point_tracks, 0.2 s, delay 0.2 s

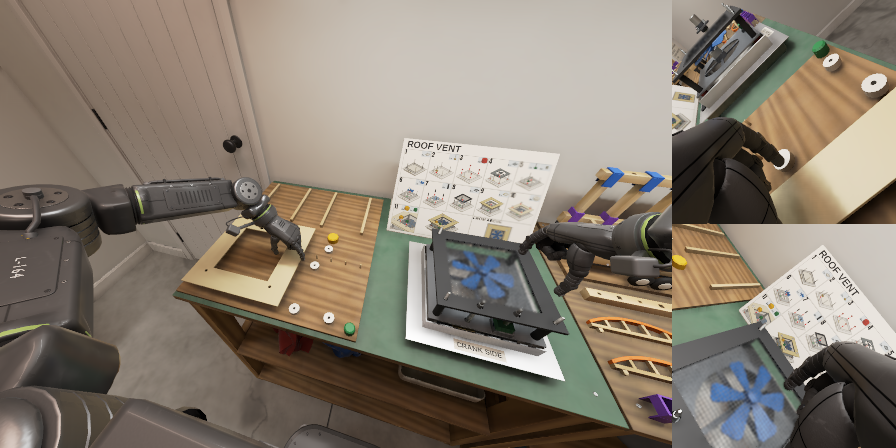R 338 72 369, 0 74 67, -8 -67 74, 46, tips 13 -1 104, 13 79 106, 5 37 62, -8 34 56, -17 33 50. L -129 85 620, 0 74 68, -96 -18 19, 45, tips 13 0 104, 13 -78 105, 6 -37 62, -8 -34 55, -18 -33 50. Base. Camera 543, 0 -73 -68
0: (597.4, 210.2, 0.288)
1: (556.5, 284.3, 0.345)
2: (525.8, 251.3, 0.394)
3: (0.013, -0.001, 0.104)
4: (0.013, 0.079, 0.106)
5: (0.005, 0.037, 0.062)
6: (-0.008, 0.034, 0.056)
7: (-0.017, 0.033, 0.050)
10: (281.4, 221.5, 0.539)
11: (277.6, 251.2, 0.626)
12: (299.4, 256.0, 0.614)
13: (0.013, 0.000, 0.104)
14: (0.013, -0.078, 0.105)
15: (0.006, -0.037, 0.062)
16: (-0.008, -0.034, 0.055)
17: (-0.018, -0.033, 0.050)
base: (0.000, 0.000, 0.000)

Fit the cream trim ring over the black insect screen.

0: (597.3, 210.1, 0.288)
1: (556.4, 284.2, 0.345)
2: (525.8, 251.3, 0.394)
4: (0.013, 0.079, 0.105)
10: (282.5, 227.2, 0.551)
11: (278.6, 255.5, 0.639)
12: (300.1, 260.3, 0.626)
13: (0.013, 0.001, 0.104)
14: (0.013, -0.079, 0.105)
16: (-0.008, -0.034, 0.056)
17: (-0.018, -0.033, 0.049)
